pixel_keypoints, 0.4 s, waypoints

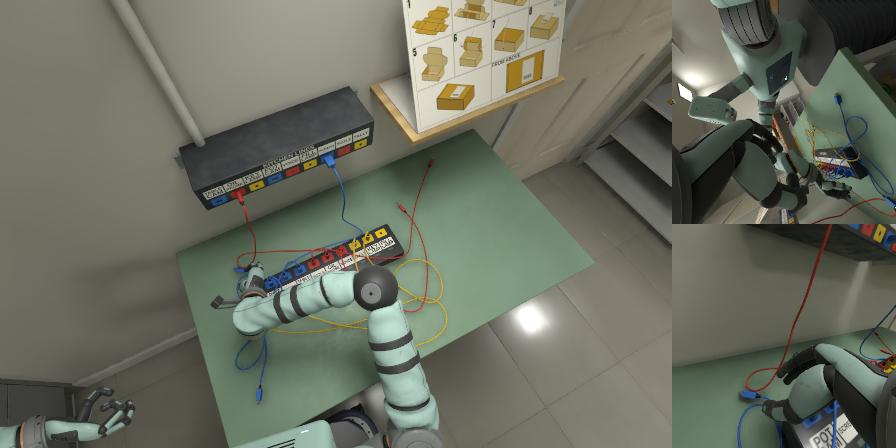R -249 148 930, -52 14 84, 40 -83 38, 33, tips 13 17 104, 18 62 105, 3 62 105. L -421 335 667, 37 -48 80, -91 -35 21, 21, tips 14 -16 90, 14 -62 91, 5 -37 63. Base. Camera 1806, -3 -47 -88

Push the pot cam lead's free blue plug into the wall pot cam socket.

R428583556405594544417567548t500499500i500501500m500500500 L226843500281745499295757501t500501500i500500500m500500500 B500500500
